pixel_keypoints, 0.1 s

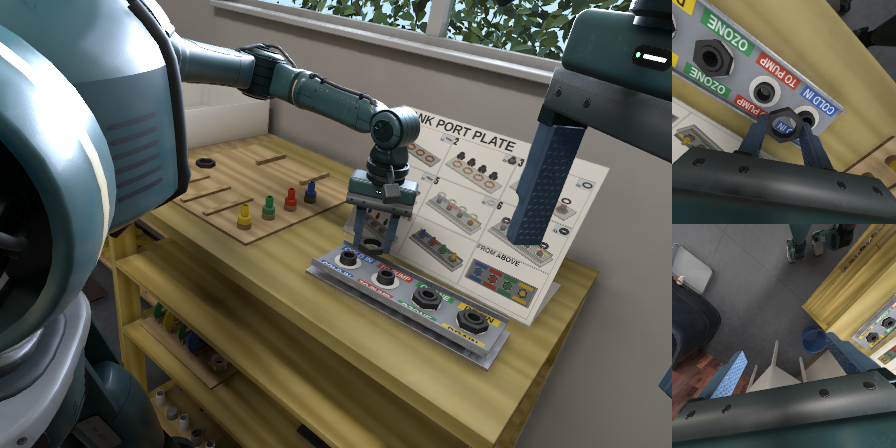R 131 30 234, -13 88 46, -20 -48 85, 110. L 65 32 820, -13 87 47, -96 -23 16, 43. Base. Camera 1341, 13 -88 -46

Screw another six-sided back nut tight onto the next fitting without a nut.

R869205499 L563454475534542476565554476 B500500500
